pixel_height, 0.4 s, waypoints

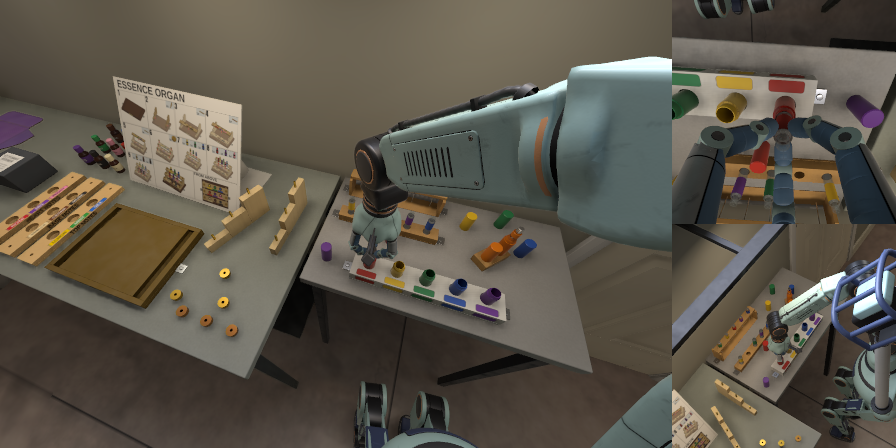R 81 487 288, 3 100 0, -70 2 71, 12, tips 0 -15 146, 12 6 146, -13 7 146. Base. Camera 592, 0 81 59, 100 0 0

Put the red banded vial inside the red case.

R370253084500500500488t500510495i487491492m513494492 B500500500
